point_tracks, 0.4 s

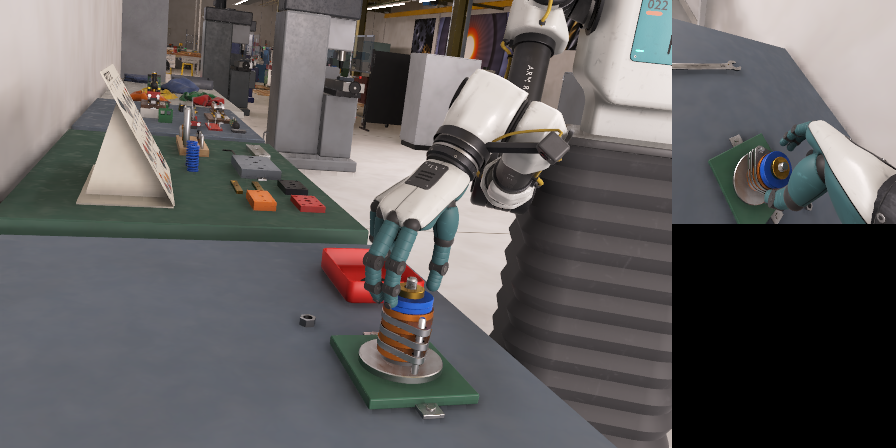R 82 68 691, -12 96 27, -72 10 -69, 67, tips 14 5 125, 24 88 126, 6 88 126, -10 40 64, -22 40 57. Base. Camera 333, 11 -96 -25
0: (427.5, 178.4, 0.659)
1: (434.3, 278.8, 0.721)
2: (383.1, 292.0, 0.661)
3: (0.014, 0.005, 0.125)
4: (0.024, 0.088, 0.126)
5: (0.006, 0.088, 0.126)
6: (-0.010, 0.040, 0.064)
7: (-0.022, 0.040, 0.057)
base: (0.000, 0.000, 0.000)

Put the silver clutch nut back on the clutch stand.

0: (431.2, 155.1, 0.653)
1: (437.7, 258.2, 0.715)
2: (386.3, 269.8, 0.655)
3: (0.015, 0.005, 0.125)
6: (-0.010, 0.040, 0.066)
7: (-0.021, 0.040, 0.059)
